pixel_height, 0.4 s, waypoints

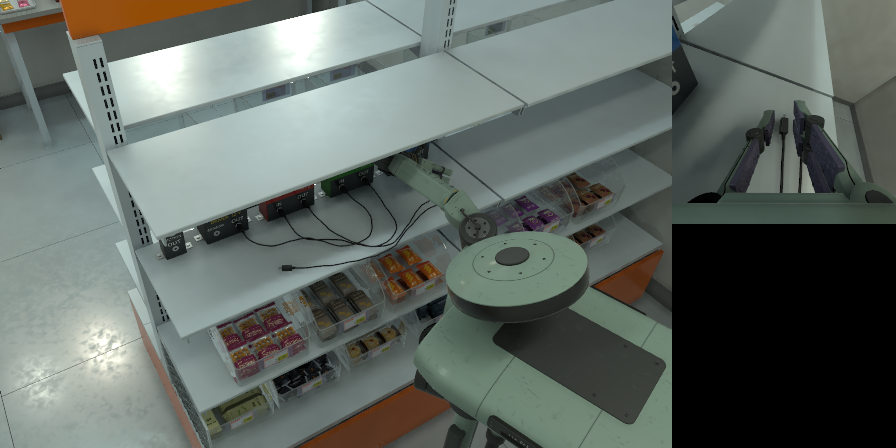R 338 1188 1543, 74 56 38, 61 -31 -73, 24. Base. Camera 1251, 1 67 74, 100 -1 0

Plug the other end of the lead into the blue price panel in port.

R442175055497502498500
